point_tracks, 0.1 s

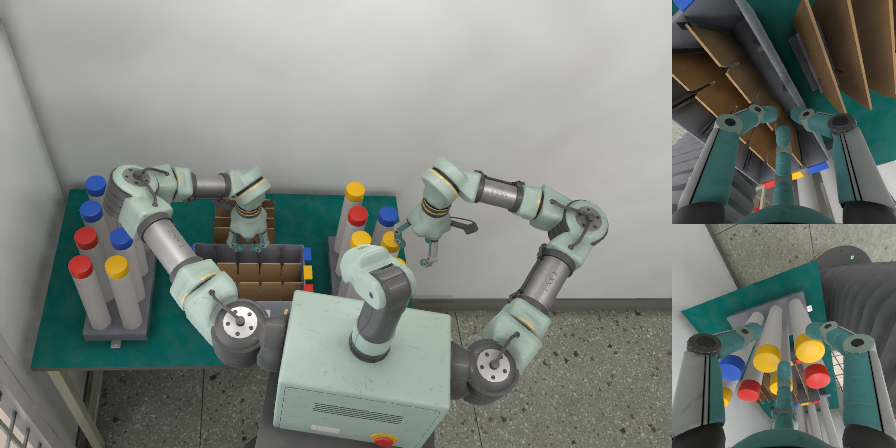R 189 53 1467, -12 59 80, -69 53 -49, 58, tips 0 -37 147, 32 18 147, -32 19 147. L -223 50 1631, -12 57 81, -6 -82 57, 19, tips 0 18 146, 15 -9 146, -14 -9 147. Base. Camera 2264, 12 -59 -80
0: (430.4, 214.9, 1.371)
1: (428.5, 237.2, 1.486)
2: (407.1, 255.7, 1.447)
3: (0.000, -0.037, 0.147)
4: (0.032, 0.018, 0.147)
5: (-0.032, 0.019, 0.147)
10: (247.8, 215.3, 1.533)
11: (247.2, 236.3, 1.641)
12: (247.0, 249.1, 1.620)
13: (0.000, 0.018, 0.146)
14: (0.015, -0.009, 0.146)
15: (-0.014, -0.009, 0.147)
base: (0.000, 0.000, 0.000)

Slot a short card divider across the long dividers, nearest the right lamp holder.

0: (430.4, 214.6, 1.372)
1: (428.5, 236.9, 1.487)
2: (407.0, 255.5, 1.448)
4: (0.032, 0.019, 0.147)
5: (-0.031, 0.019, 0.147)
10: (246.4, 192.0, 1.576)
11: (245.8, 214.4, 1.684)
12: (245.7, 226.4, 1.662)
14: (0.014, -0.009, 0.146)
15: (-0.015, -0.009, 0.147)
